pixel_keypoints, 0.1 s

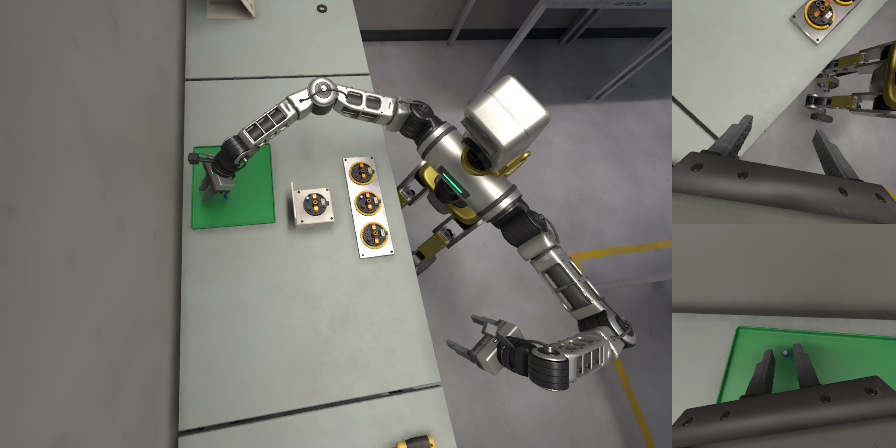R -407 -98 959, -65 50 57, -42 -86 27, 27. L 320 269 768, -36 0 93, 77 -57 30, 84. Base. Camera 953, 10 -34 -93

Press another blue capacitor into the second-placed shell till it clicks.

R386418502 L668687500 B500500500
